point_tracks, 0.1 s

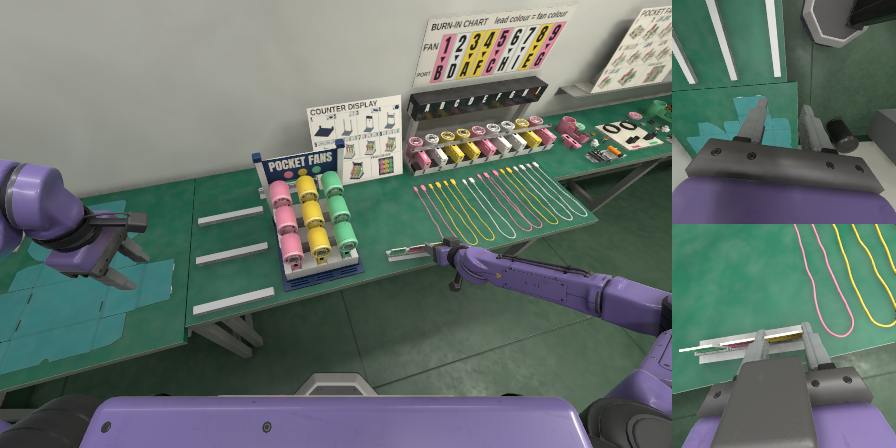R 326 72 838, -12 -15 98, 99 -14 10, 49. L -380 86 476, 0 58 81, 0 81 -58, 46. Base. Head 0 54. Camera 761, 0 -58 -81
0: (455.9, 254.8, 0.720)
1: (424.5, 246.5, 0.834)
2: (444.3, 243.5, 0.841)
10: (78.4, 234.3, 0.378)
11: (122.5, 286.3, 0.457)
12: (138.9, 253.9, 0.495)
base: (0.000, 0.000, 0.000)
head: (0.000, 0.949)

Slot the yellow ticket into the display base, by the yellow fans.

0: (456.5, 253.9, 0.716)
1: (426.3, 245.5, 0.831)
2: (443.4, 242.9, 0.837)
10: (78.6, 234.3, 0.378)
11: (122.7, 286.3, 0.457)
12: (139.1, 253.9, 0.495)
